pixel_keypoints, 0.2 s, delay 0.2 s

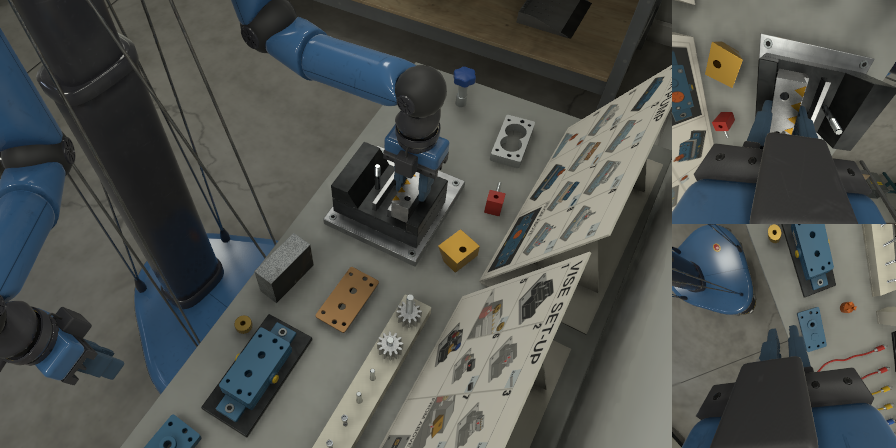R -321 194 875, 38 41 83, 73 41 -54, 16. L 135 -65 1095, 5 57 82, -85 -40 33, 33. Base. Camera 973, -6 -57 -82

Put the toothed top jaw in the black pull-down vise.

R206672500 L578378507559437509591458505 B500500500
